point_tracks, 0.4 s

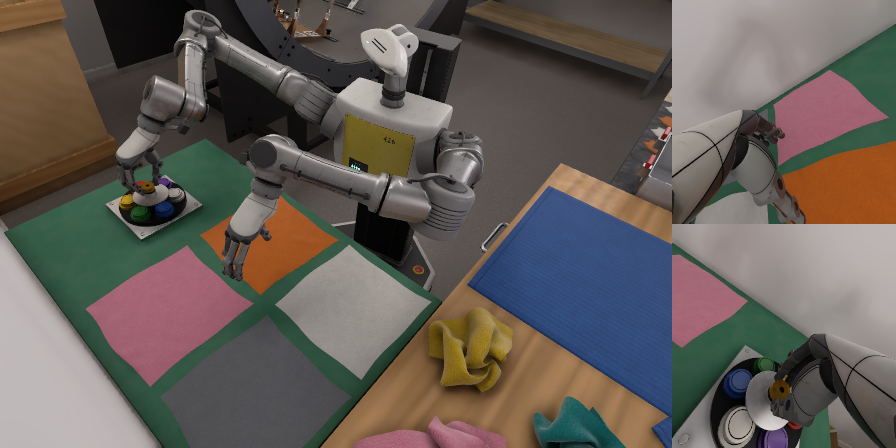R -485 -99 1028, -5 70 71, -72 47 -52, 24, tips 15 28 134, 26 68 136, 7 68 136, -11 47 60. L -195 62 886, -5 70 72, 50 -60 62, 104, tips 9 10 133, 25 -112 135, 7 -113 135, -11 -113 131. Base. Camera 1593, 6 -70 -71
0: (131.3, 145.0, 0.943)
1: (153.8, 180.7, 1.039)
2: (137.5, 187.9, 1.017)
3: (0.015, 0.028, 0.134)
4: (0.026, 0.068, 0.136)
5: (0.007, 0.068, 0.136)
6: (-0.011, 0.047, 0.060)
10: (240.4, 212.2, 0.800)
11: (263.8, 233.7, 0.925)
12: (228.0, 269.9, 0.848)
13: (0.009, 0.010, 0.133)
14: (0.025, -0.112, 0.135)
15: (0.007, -0.113, 0.135)
16: (-0.011, -0.113, 0.131)
base: (0.000, 0.000, 0.000)

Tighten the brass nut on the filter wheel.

0: (132.3, 145.2, 0.943)
1: (152.5, 183.5, 1.032)
2: (140.7, 185.0, 1.026)
3: (0.015, 0.047, 0.129)
4: (0.024, 0.058, 0.132)
5: (0.006, 0.056, 0.131)
6: (-0.011, 0.046, 0.060)
10: (240.7, 212.0, 0.800)
11: (264.0, 233.6, 0.925)
12: (228.2, 269.7, 0.848)
